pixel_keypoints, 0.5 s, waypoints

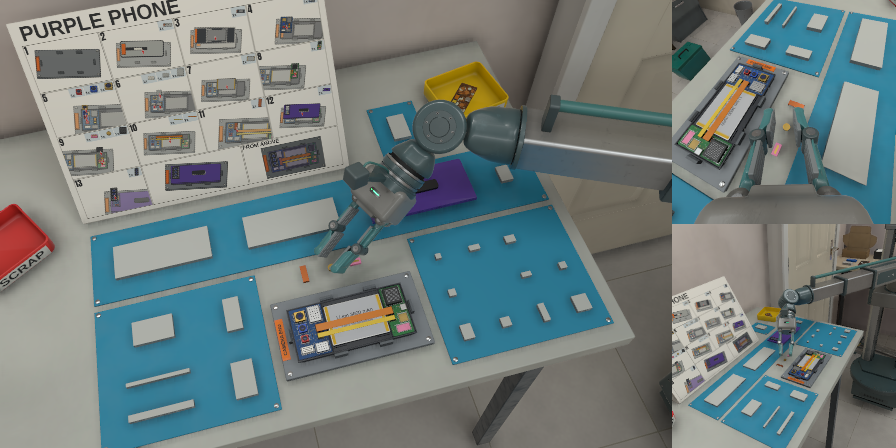R -3 44 889, -61 76 23, -63 -64 43, 23. Base. Camera 813, -4 -53 -85

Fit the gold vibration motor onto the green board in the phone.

R548456520506567519487538519 B500500500
